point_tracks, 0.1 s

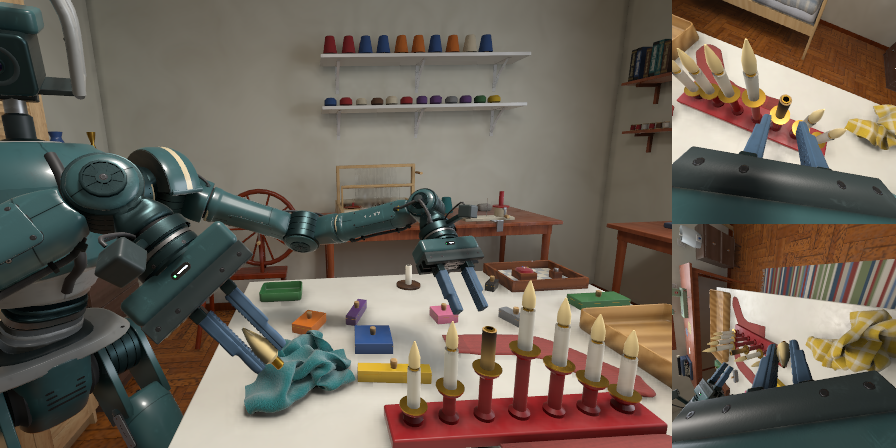R -71 122 342, 69 72 8, -67 68 -30, 17. L 221 134 581, 19 80 -56, -97 7 -23, 36. Base. Camera 1206, -3 -98 -20
0: (173.6, 260.8, 0.332)
1: (276.1, 333.3, 0.347)
2: (248.3, 362.9, 0.336)
10: (441.2, 243.2, 0.649)
11: (452.4, 305.5, 0.574)
12: (481.9, 301.4, 0.587)
base: (0.000, 0.000, 0.000)

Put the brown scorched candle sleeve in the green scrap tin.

0: (173.6, 260.8, 0.332)
1: (275.0, 334.5, 0.347)
2: (249.4, 361.8, 0.337)
10: (445.0, 248.6, 0.638)
11: (457.0, 312.8, 0.564)
12: (487.0, 308.5, 0.577)
